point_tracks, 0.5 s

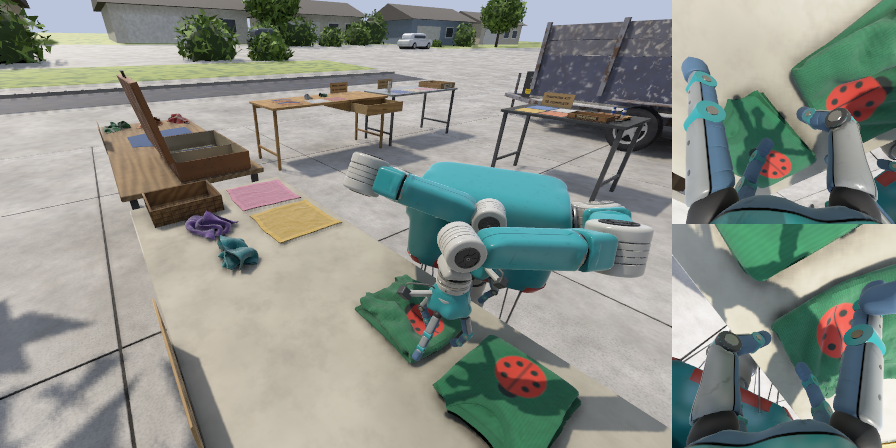R 329 174 785, 1 87 49, -81 -28 51, 42, tips 0 -28 123, 92 0 112, 0 28 123, -93 0 112. L 218 225 657, 1 87 49, -68 -35 64, 42, tips 0 28 123, 91 0 113, 0 -28 123, -97 0 108. Base. Camera 640, -1 -87 -49
0: (478.4, 253.2, 0.726)
1: (481.4, 298.3, 0.769)
2: (455.4, 288.4, 0.801)
3: (0.000, -0.028, 0.123)
4: (0.092, 0.000, 0.112)
5: (0.000, 0.028, 0.123)
6: (-0.093, 0.000, 0.112)
10: (450.6, 287.1, 0.598)
11: (427.7, 323.6, 0.676)
12: (454.5, 340.7, 0.637)
13: (0.000, 0.028, 0.123)
14: (0.091, 0.000, 0.113)
15: (0.000, -0.028, 0.123)
16: (-0.097, 0.000, 0.108)
base: (0.000, 0.000, 0.000)

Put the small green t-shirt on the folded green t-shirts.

0: (476.2, 264.7, 0.739)
1: (479.5, 308.7, 0.780)
2: (453.9, 298.4, 0.813)
4: (0.095, 0.000, 0.109)
6: (-0.095, 0.000, 0.109)
10: (432.6, 296.4, 0.640)
11: (412.2, 331.0, 0.716)
12: (438.3, 345.4, 0.681)
13: (0.000, 0.027, 0.123)
14: (0.095, 0.000, 0.109)
16: (-0.096, 0.000, 0.109)
base: (0.001, 0.000, -0.001)
